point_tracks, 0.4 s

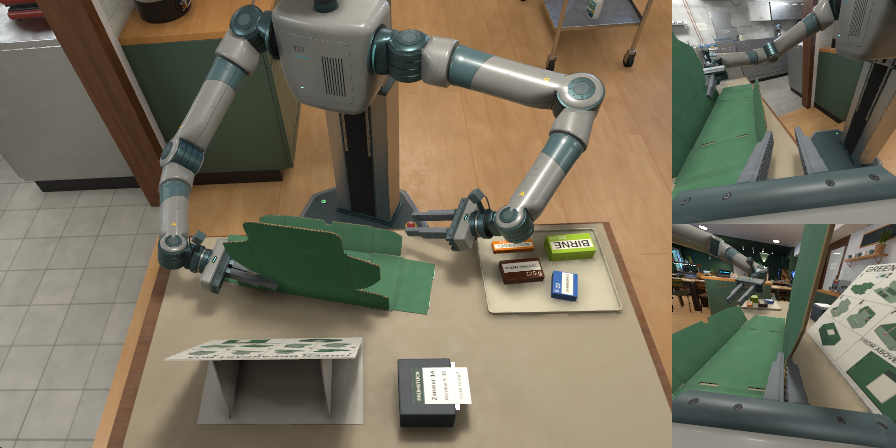R -154 144 1307, 96 30 1, -24 79 -56, 3. L 199 1 1346, -76 0 65, 42 -76 49, 39. Base. Camera 1138, -10 -63 -77
0: (225.9, 267.0, 1.305)
1: (273.9, 277.4, 1.313)
2: (271.2, 285.2, 1.301)
10: (456.5, 223.0, 1.268)
11: (417.4, 214.4, 1.360)
12: (409.4, 232.3, 1.331)
base: (0.000, 0.000, 0.000)

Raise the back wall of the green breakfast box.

0: (226.1, 267.6, 1.307)
1: (273.9, 278.5, 1.313)
2: (271.5, 285.4, 1.302)
10: (458.5, 226.8, 1.277)
11: (418.8, 218.3, 1.368)
12: (410.8, 235.4, 1.336)
